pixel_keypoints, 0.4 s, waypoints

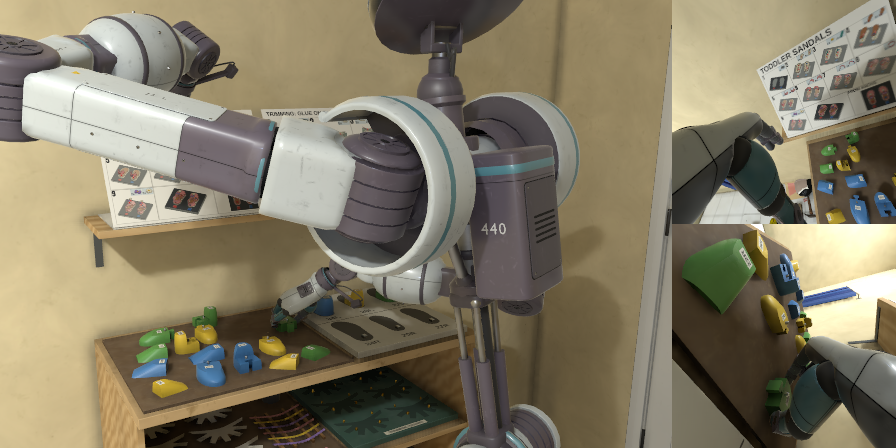R -138 270 1795, -35 60 72, -86 11 -50, 28, tips 21 24 153, 22 90 154, 9 54 87. L -349 -132 1353, 0 98 22, 77 14 -63, 119, tips 22 14 152, 30 -130 154, 6 -130 154. Camera 688, 0 -98 -22

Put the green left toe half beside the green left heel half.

R464585495455618494445620498t503526494i504475494m500500493 L331319500
